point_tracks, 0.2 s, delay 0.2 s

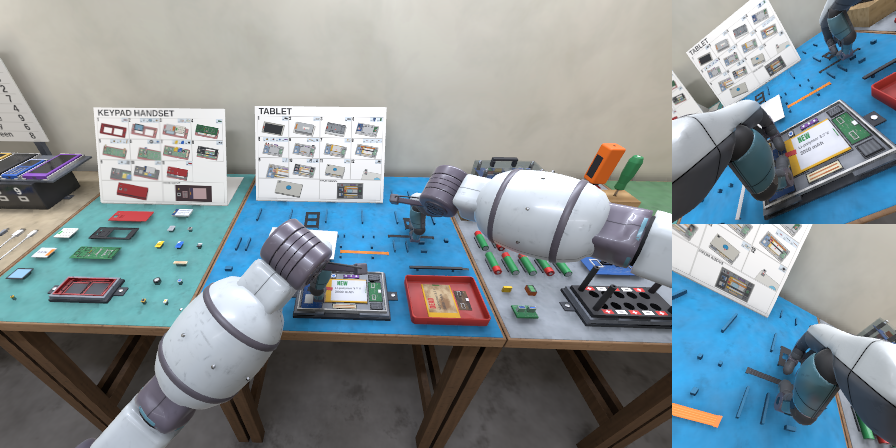R 217 27 861, -4 76 64, 19 -63 75, 3, tips 24 41 133, 27 75 135, 9 54 93. L -34 143 695, 2 77 63, 0 63 -77, 2, tips 24 -42 133, 27 -74 135, 9 -55 93. Base. Camera 556, 0 -80 -60
0: (421.7, 197.6, 0.784)
1: (412.3, 235.1, 0.853)
2: (412.3, 229.9, 0.870)
3: (0.024, 0.041, 0.133)
4: (0.027, 0.075, 0.135)
5: (0.009, 0.054, 0.093)
10: (316.9, 248.0, 0.619)
11: (319.9, 290.2, 0.686)
12: (320.2, 282.4, 0.704)
13: (0.024, -0.042, 0.133)
14: (0.027, -0.074, 0.135)
15: (0.009, -0.055, 0.093)
base: (0.000, 0.000, 0.000)

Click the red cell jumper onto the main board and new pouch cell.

10: (311.0, 248.4, 0.621)
11: (320.3, 289.9, 0.688)
12: (320.1, 282.3, 0.705)
